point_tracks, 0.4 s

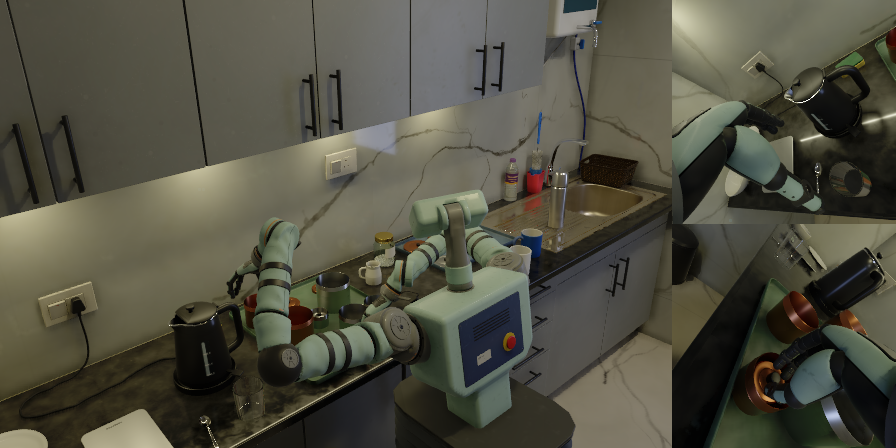R 118 329 1786, 0 93 38, -94 13 -32, 16, tips 12 26 104, 18 56 105, 3 53 105. L -204 175 1431, 5 92 39, 93 11 -36, 81, tips 13 10 103, 18 -89 104, 3 -90 105. Base. Camera 1060, -5 -92 -39
0: (374.7, 296.3, 1.741)
1: (379.2, 329.9, 1.792)
2: (368.3, 332.1, 1.781)
3: (0.012, 0.026, 0.104)
4: (0.018, 0.056, 0.105)
5: (0.003, 0.053, 0.105)
10: (246.3, 250.5, 1.384)
11: (269.7, 298.0, 1.413)
12: (233.6, 291.7, 1.450)
13: (0.013, 0.010, 0.103)
14: (0.018, -0.089, 0.104)
15: (0.003, -0.090, 0.105)
base: (0.000, 0.000, 0.000)

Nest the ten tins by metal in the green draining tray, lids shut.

0: (374.4, 289.9, 1.733)
1: (381.2, 323.4, 1.786)
2: (365.6, 326.5, 1.770)
3: (0.012, 0.018, 0.104)
4: (0.018, 0.062, 0.105)
5: (0.004, 0.062, 0.106)
10: (246.3, 250.6, 1.384)
11: (269.7, 298.0, 1.413)
12: (233.7, 291.8, 1.449)
